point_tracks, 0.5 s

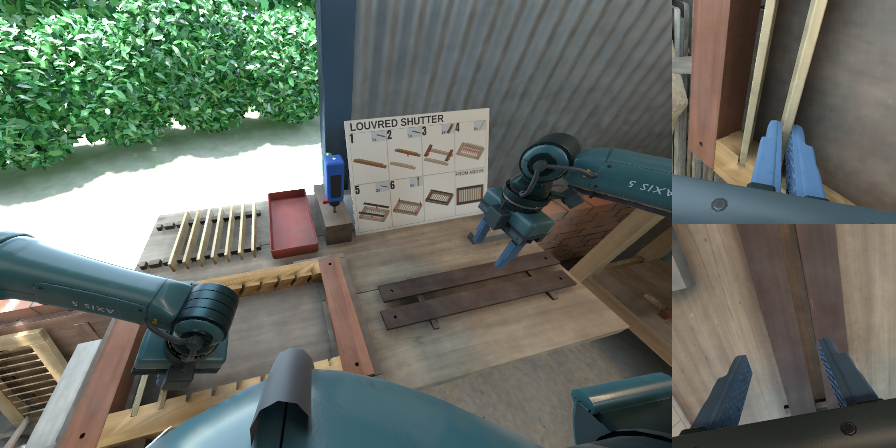R 324 52 514, 0 73 68, 23 66 -71, 60. L -281 255 411, -57 68 47, 80 30 53, 6. Base. Head -9 43. Camera 495, 0 -73 -68
0: (518.5, 202.5, 0.433)
1: (477.2, 234.6, 0.543)
2: (503.0, 262.5, 0.486)
10: (188.0, 343.3, 0.354)
11: (176.4, 375.0, 0.418)
12: (158.5, 375.4, 0.404)
base: (0.000, 0.000, 0.000)
head: (-0.152, 0.751)

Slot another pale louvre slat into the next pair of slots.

0: (518.5, 202.5, 0.433)
1: (477.1, 234.6, 0.543)
2: (502.9, 262.5, 0.486)
10: (188.4, 342.8, 0.354)
11: (181.6, 374.5, 0.422)
12: (153.5, 375.1, 0.400)
